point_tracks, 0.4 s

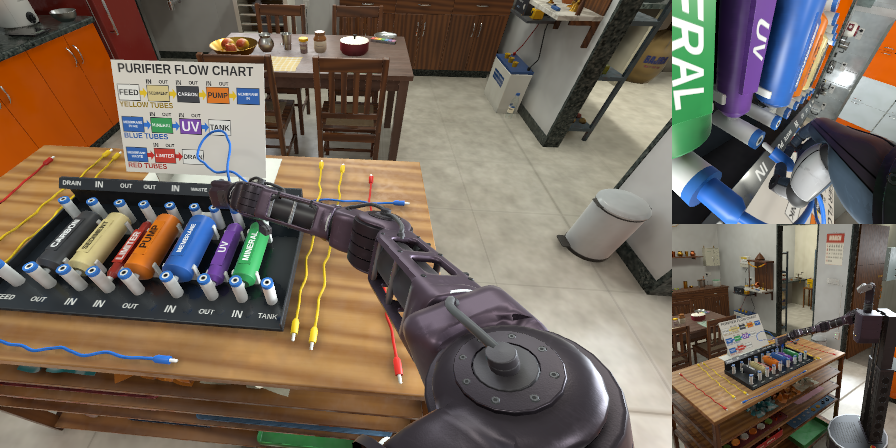R -254 -77 768, -3 -34 94, -99 15 2, 1, tips 16 30 89, 15 51 90, 6 37 53, -8 37 47, -18 35 43. Base. Head -41 46. Camera 616, 0 -70 -72
0: (216.8, 205.7, 0.655)
1: (236.8, 191.1, 0.768)
2: (228.4, 192.4, 0.768)
3: (0.016, 0.030, 0.089)
4: (0.015, 0.051, 0.090)
5: (0.006, 0.037, 0.053)
6: (-0.008, 0.037, 0.047)
7: (-0.018, 0.035, 0.043)
base: (0.000, 0.000, 0.000)
head: (-0.710, 0.798)

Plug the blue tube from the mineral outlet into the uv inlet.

0: (216.6, 205.4, 0.656)
1: (236.3, 190.9, 0.768)
2: (228.4, 192.1, 0.769)
3: (0.017, 0.046, 0.080)
4: (0.019, 0.035, 0.079)
